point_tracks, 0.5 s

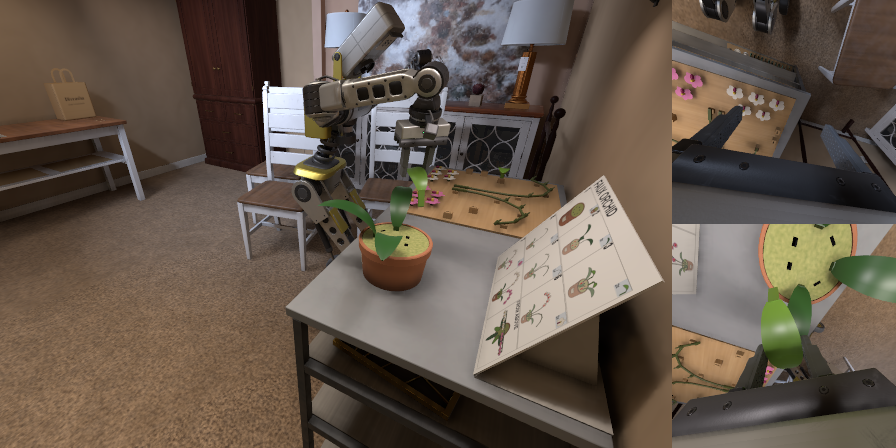R 193 -132 772, -1 78 62, -99 10 -13, 45. L 399 -523 1429, 12 90 41, 41 -42 81, 110. Base. Camera 1244, 0 -89 -46
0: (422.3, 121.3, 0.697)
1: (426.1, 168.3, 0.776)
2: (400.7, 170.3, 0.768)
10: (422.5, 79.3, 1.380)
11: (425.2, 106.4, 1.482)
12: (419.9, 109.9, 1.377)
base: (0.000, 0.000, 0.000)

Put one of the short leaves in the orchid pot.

0: (391.6, 137.0, 0.687)
1: (388.2, 178.0, 0.784)
2: (368.5, 180.9, 0.765)
10: (422.5, 79.3, 1.380)
11: (425.3, 106.3, 1.482)
12: (420.0, 109.9, 1.376)
